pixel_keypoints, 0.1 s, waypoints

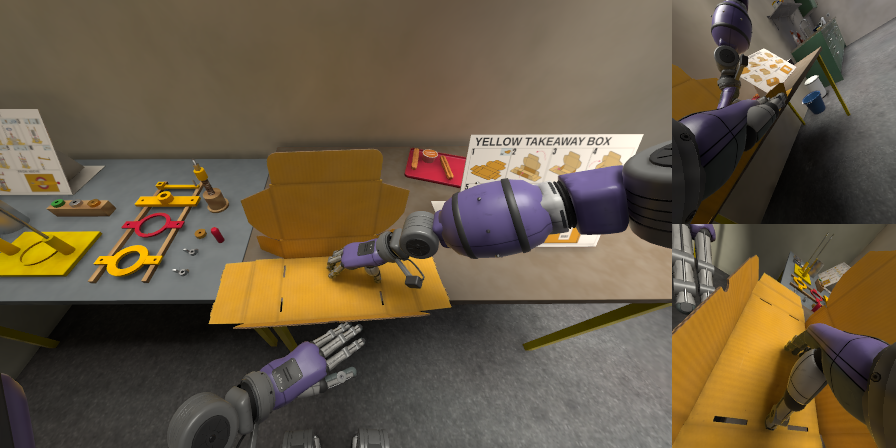R 47 136 572, -3 63 78, -98 -17 10, 96, tips 9 -12 122, 21 106 124, 3 109 125, -13 107 121. L -25 292 451, 29 45 85, -77 63 -8, 29, tips 55 -104 74, 26 -143 97, 4 -153 102, -15 -140 103. Base. Head -1 50. Camera 1319, 0 -65 -76

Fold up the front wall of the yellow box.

R522549516538591512497579510t508504501i500500500m501497501r500500500 L458710516479710516495688510t501500500i500500500m500501501r497493491 B500499500
